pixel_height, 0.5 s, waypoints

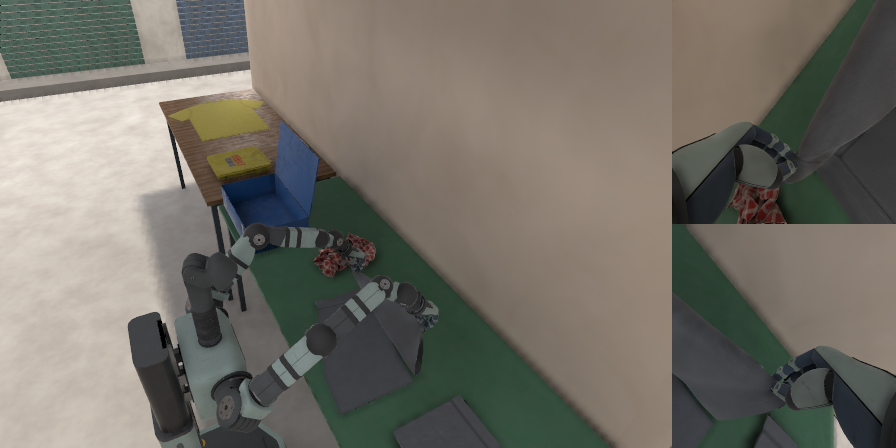R 292 1067 924, 0 100 -1, 90 1 44, 0, tips 15 40 102, 19 50 106, 3 46 104, -10 42 102. L 101 1180 1294, -1 100 0, -89 -1 -45, 0, tips 14 -37 102, 17 -49 105, 3 -48 104, -10 -43 102. Base. Camera 1330, 1 59 80, 100 -2 0

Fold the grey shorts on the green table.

R422322263500500500500t501521488i497481491m500495497r500500500 L355268150t503478488i499517493m500506497r500500500 B500500500
